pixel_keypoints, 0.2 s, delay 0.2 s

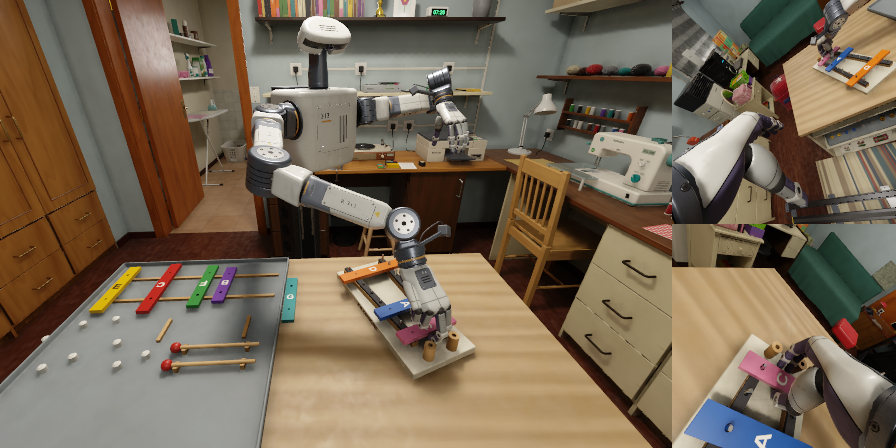R 194 217 638, 1 89 46, 39 42 -82, 34, tips 14 22 124, 24 71 125, 6 71 125, -10 43 56, -22 41 51. L 361 -260 1007, 1 89 45, -26 -43 86, 96, tips 15 12 123, 21 -106 124, 4 -106 125, -13 -107 122, -28 -104 102. Base. Camera 533, -1 -89 -45

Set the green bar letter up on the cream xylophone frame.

R599575490582630495600659486t501500500i500500500m500500500r500498507l500499505 B500500500
